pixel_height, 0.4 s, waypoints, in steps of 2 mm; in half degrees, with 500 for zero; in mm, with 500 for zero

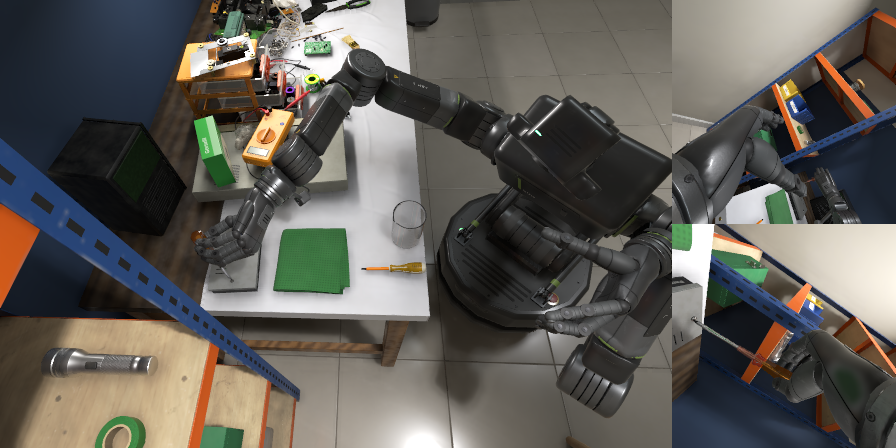R -272 583 308, -97 19 -18, 20 10 -97, 15, tips 15 30 124, 20 60 125, 4 60 124, -12 59 121, -28 57 110. L 252 481 195, -97 -5 22, 22 -8 97, 96, tips 15 12 123, 21 -106 124, 4 -106 125, -13 -107 122, -28 -104 102. Camera 1530, -6 86 51, 100 7 0

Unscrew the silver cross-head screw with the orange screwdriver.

R206247473500538500485t504543478i500470484m501492497r501495498 L551274524500500500500
